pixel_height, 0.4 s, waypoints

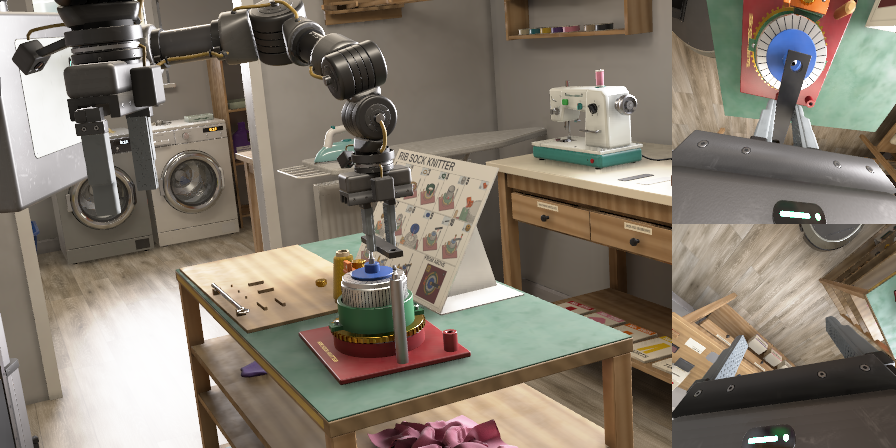R -214 130 821, 0 100 0, 8 0 100, 110. L 39 352 1398, 0 100 0, 95 0 30, 23. Base. Camera 557, -2 22 98, 99 10 0

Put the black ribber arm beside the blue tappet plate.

R127188427 L380249192500500500477 B500500500
